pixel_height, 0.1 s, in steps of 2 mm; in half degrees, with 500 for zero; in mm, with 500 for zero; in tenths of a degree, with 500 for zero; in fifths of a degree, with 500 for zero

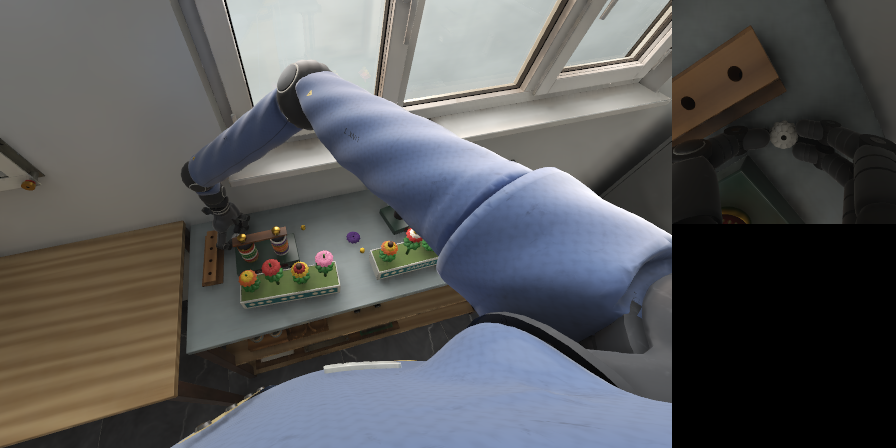R -382 913 568, -1 100 0, 36 0 93, 27, tips 0 -28 158, 15 23 160, -15 21 160. Base. Head -15 55. Camera 1654, 0 82 57, 100 0 0

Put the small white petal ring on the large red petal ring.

R236237370500500500495t500504499i500498500m500499500 B500500500 E501500
